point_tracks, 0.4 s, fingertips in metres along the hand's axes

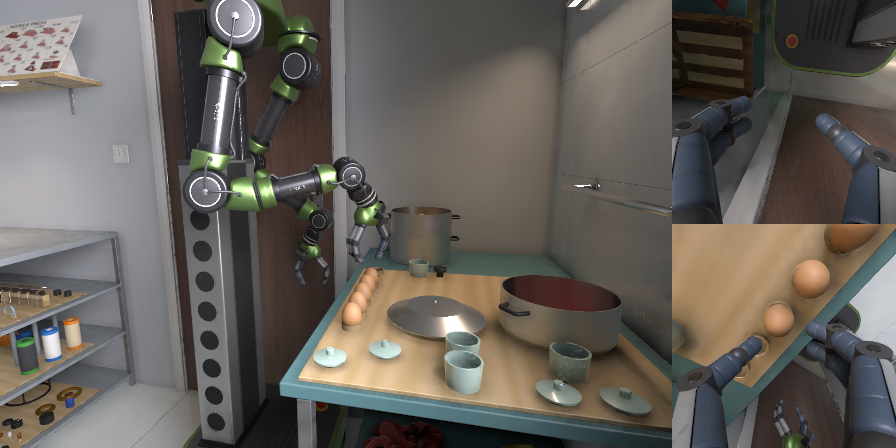R 90 87 1018, -2 99 16, -88 6 -47, 44, tips 0 -31 145, 12 30 147, -12 30 147. L -83 211 1389, 16 98 14, -96 12 26, 64, tips 0 41 145, 12 -40 146, -12 -40 146. Base. Camera 1163, -1 -98 -18
0: (369.2, 211.2, 0.999)
1: (377.5, 253.7, 1.033)
2: (357.9, 256.1, 1.003)
3 thumb: (0.000, -0.031, 0.145)
4 index: (0.012, 0.030, 0.147)
5 middle: (-0.012, 0.030, 0.147)
10: (307.2, 248.6, 1.372)
11: (302.2, 280.7, 1.400)
12: (323.4, 278.9, 1.378)
13 thumb: (0.000, 0.041, 0.145)
14 index: (0.012, -0.040, 0.146)
15 middle: (-0.012, -0.040, 0.146)
base: (0.000, 0.000, 0.000)

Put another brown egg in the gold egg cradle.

0: (371.4, 213.2, 1.000)
1: (380.4, 255.5, 1.035)
2: (359.2, 258.2, 1.002)
3 thumb: (0.000, -0.034, 0.145)
4 index: (0.012, 0.033, 0.147)
5 middle: (-0.012, 0.033, 0.147)
10: (307.3, 248.6, 1.372)
11: (302.1, 280.7, 1.400)
12: (323.5, 278.9, 1.378)
